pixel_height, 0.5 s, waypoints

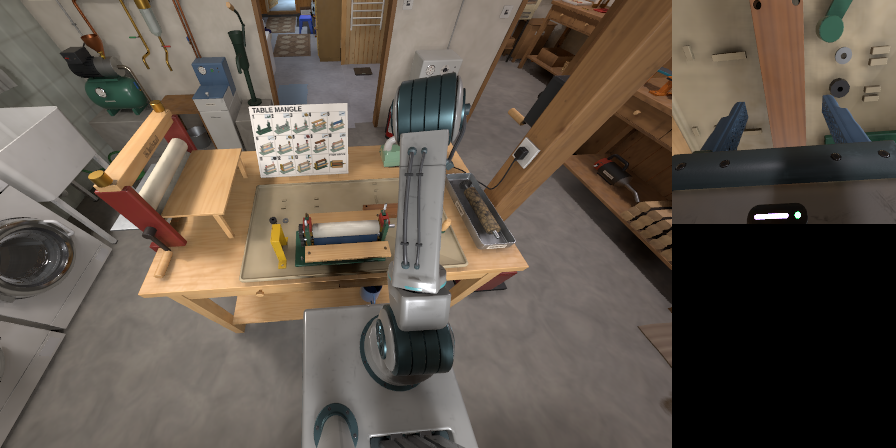R 281 620 587, 0 100 0, 7 1 -100, 78. Base. Camera 740, 0 81 59, 100 0 0

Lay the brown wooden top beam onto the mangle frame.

R397207040500499500500 B500500500
